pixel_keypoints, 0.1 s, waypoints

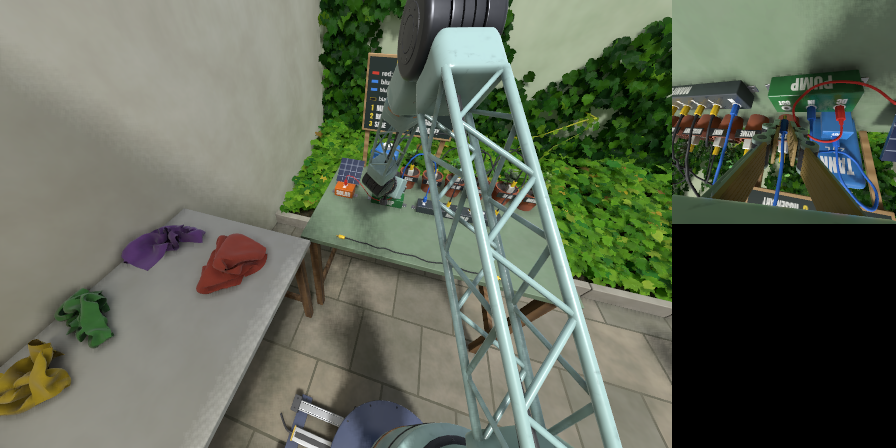R 310 -176 1092, 48 -8 88, -81 -43 40, 14. Base. Camera 782, 0 -69 -73

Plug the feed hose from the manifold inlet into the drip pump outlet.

R557438498563447504560444499 B500500500
